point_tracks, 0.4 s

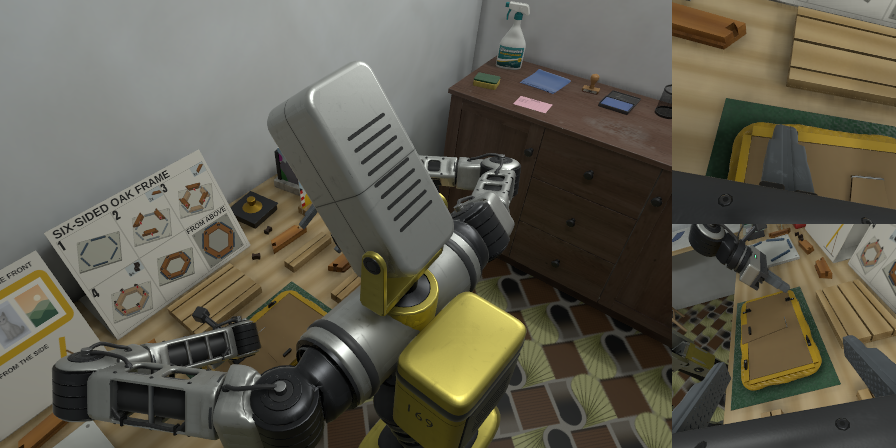R -34 26 1204, -61 78 -13, -71 -46 54, 110. L -263 272 1132, -43 27 86, 71 -49 51, 0. Base. Camera 1014, -3 -74 -67
0: (351.2, 194.4, 1.220)
1: (340.2, 247.3, 1.169)
2: (301.9, 221.4, 1.239)
10: (229.6, 342.0, 1.029)
11: (219.7, 343.3, 1.137)
12: (212.3, 348.8, 1.127)
base: (0.000, 0.000, 0.000)

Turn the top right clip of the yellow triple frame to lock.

0: (351.2, 194.5, 1.220)
1: (340.1, 247.4, 1.169)
2: (301.9, 221.5, 1.239)
10: (232.5, 337.3, 1.036)
11: (223.3, 338.5, 1.145)
12: (215.8, 343.9, 1.135)
